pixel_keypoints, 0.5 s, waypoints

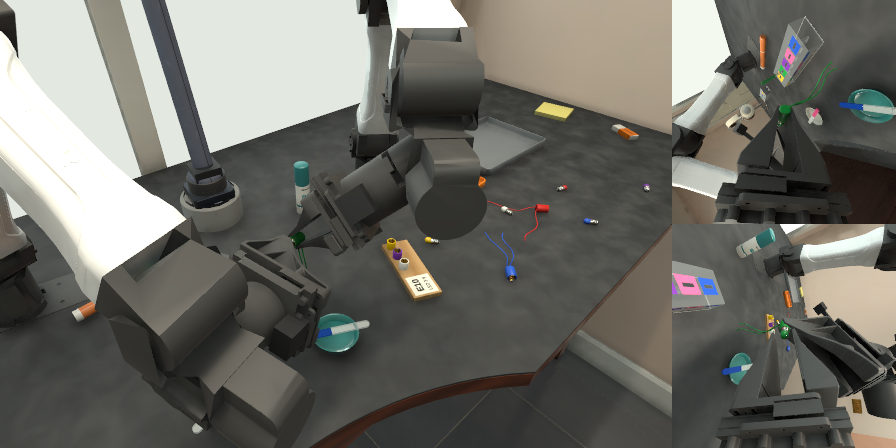R -64 30 476, 48 -34 81, 23 -84 -49, 23. L -42 15 501, -81 50 30, 54 84 4, 13. Camera 447, 0 -79 -61

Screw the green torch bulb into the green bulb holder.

R365618501457564475429517526 L549437499469530499458505500
